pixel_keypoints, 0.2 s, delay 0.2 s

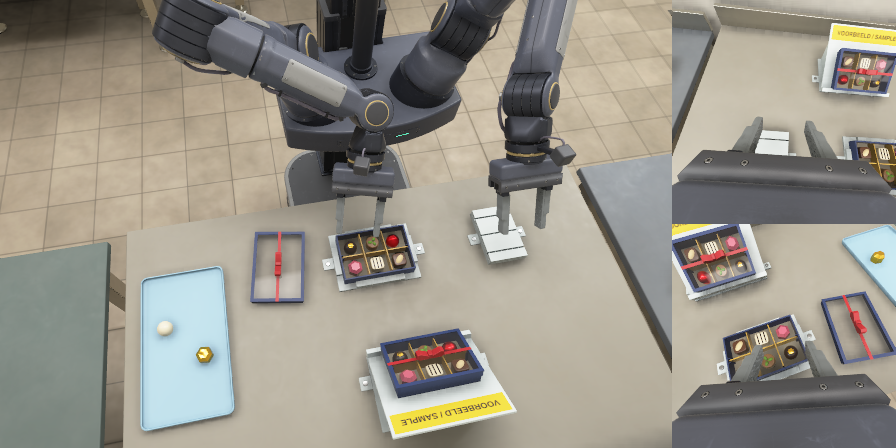R 43 8 854, -8 93 37, -100 -9 2, 60. L 335 0 797, 10 92 37, -98 15 -11, 60. Camera 851, 3 -45 -89

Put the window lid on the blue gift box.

R523426488523523485485501497 L687401500
